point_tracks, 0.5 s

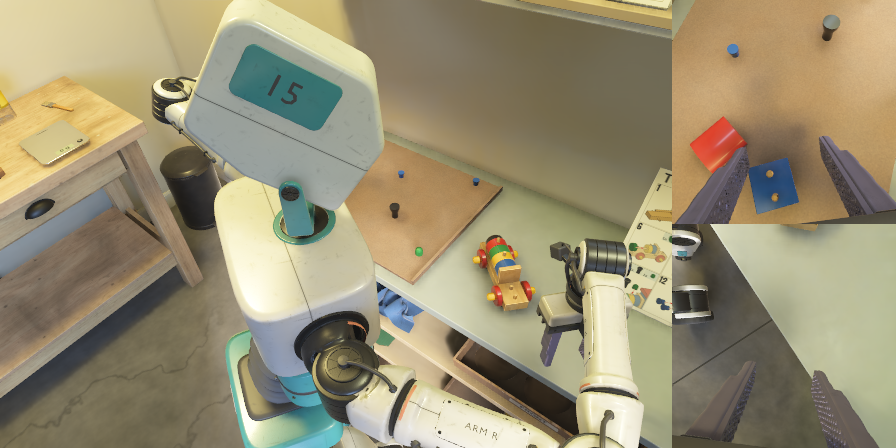R 415 236 912, 12 70 70, 99 -16 -1, 60. L -16 -188 1435, 49 72 50, -27 67 -69, 76. Base. Camera 987, -12 -70 -70
0: (579.4, 315.2, 0.828)
1: (542.8, 356.9, 0.912)
2: (586.6, 349.8, 0.912)
10: (307.4, 122.6, 1.375)
11: (324.5, 166.9, 1.402)
12: (333.9, 147.5, 1.468)
base: (0.000, 0.000, 0.000)

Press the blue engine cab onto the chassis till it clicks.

0: (579.4, 315.3, 0.828)
1: (542.8, 357.0, 0.912)
2: (586.6, 349.9, 0.912)
10: (294.2, 118.2, 1.384)
11: (311.6, 161.6, 1.423)
12: (317.4, 141.2, 1.489)
